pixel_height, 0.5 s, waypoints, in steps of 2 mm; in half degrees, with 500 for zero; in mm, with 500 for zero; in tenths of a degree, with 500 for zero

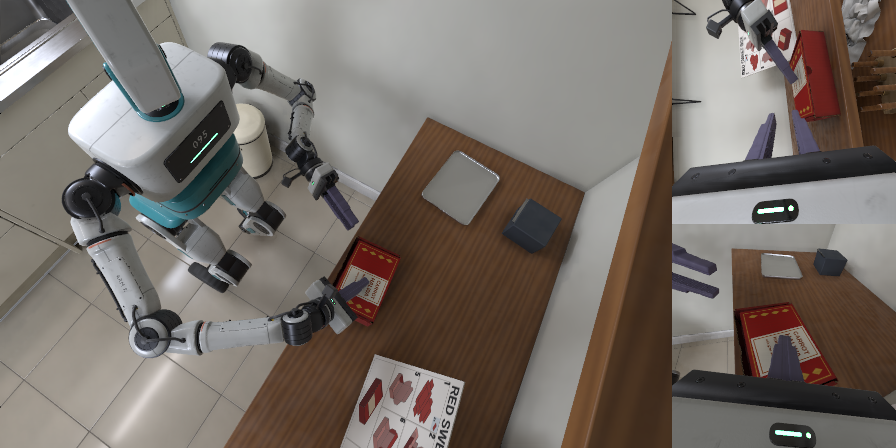R 114 926 218, 64 57 52, 63 0 -78, 0. L 79 872 374, 58 19 -79, -19 98 9, 30. Base. Camera 1785, 4 92 39, 100 -4 0

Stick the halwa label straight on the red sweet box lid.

R358280432500499501501 L356210463500508503500 B500500500
